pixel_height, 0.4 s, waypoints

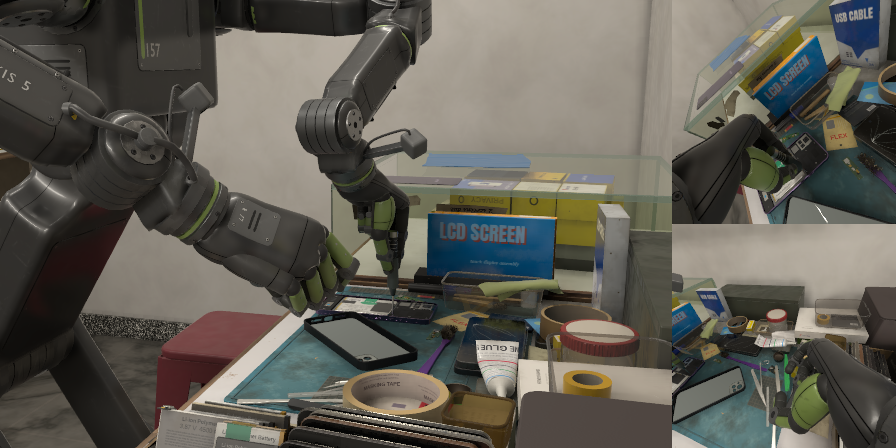R -31 213 699, 20 76 61, 95 0 -30, 16, tips 17 25 107, 17 69 108, 6 44 74, -10 40 66, -21 39 59. L 73 263 985, 8 100 -1, -51 3 -86, 2, tips 17 -34 124, 16 -56 126, 6 -45 62, -10 -44 55, -20 -38 54. Base. Camera 349, 0 21 98, 100 1 0

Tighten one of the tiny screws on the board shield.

R306288135500500500501t500499500i500501500m500500499l500500500 L390262084500504501498t501482494i504519492m500500500r500500500l501500500 B500500500
